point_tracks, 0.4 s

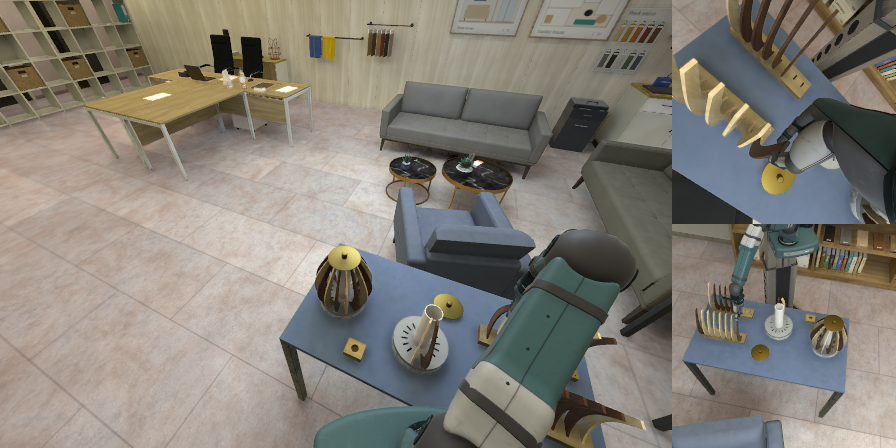R 585 276 859, 26 23 94, -34 93 -14, 6, tips 15 31 124, 15 61 125, 6 44 71. Base. Camera 1820, 0 -75 -66
0: (527.9, 309.3, 0.747)
1: (512.9, 302.6, 0.861)
2: (511.0, 310.3, 0.858)
3: (0.015, 0.031, 0.124)
4: (0.015, 0.061, 0.125)
5: (0.006, 0.044, 0.071)
base: (0.000, 0.000, 0.000)

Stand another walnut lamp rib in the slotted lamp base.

0: (531.1, 305.5, 0.734)
1: (515.2, 300.1, 0.848)
2: (513.7, 306.1, 0.845)
3: (0.016, 0.046, 0.120)
4: (0.017, 0.047, 0.121)
5: (0.007, 0.044, 0.068)
